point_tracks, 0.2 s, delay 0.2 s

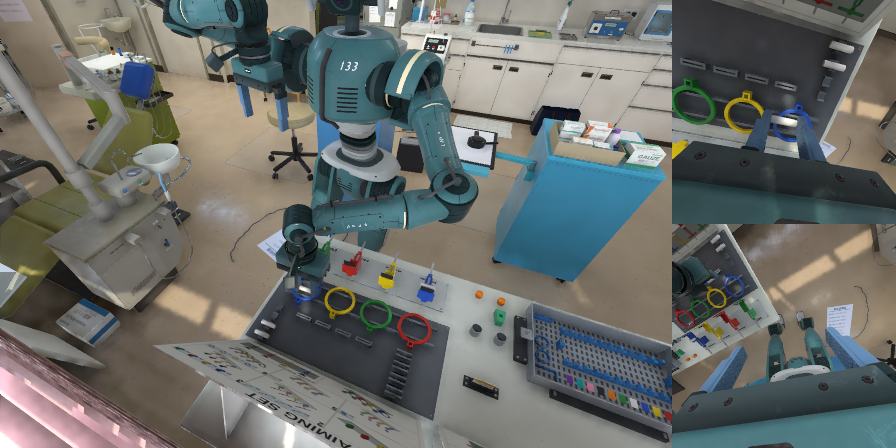R -163 -244 704, 0 73 69, -78 -43 46, 110. L -72 154 733, 0 74 68, -92 -27 29, 34. Base. Camera 1533, 0 -73 -69
0: (254.7, 59.8, 0.622)
1: (284.2, 124.7, 0.675)
2: (246.0, 109.5, 0.734)
10: (301.3, 253.6, 0.652)
11: (295.1, 283.4, 0.741)
12: (315.1, 290.9, 0.725)
base: (0.000, 0.000, 0.000)

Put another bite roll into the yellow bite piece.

0: (254.7, 59.8, 0.622)
1: (284.1, 124.7, 0.675)
2: (246.0, 109.5, 0.734)
10: (347.6, 231.7, 0.647)
11: (342.5, 266.3, 0.732)
12: (350.3, 268.9, 0.726)
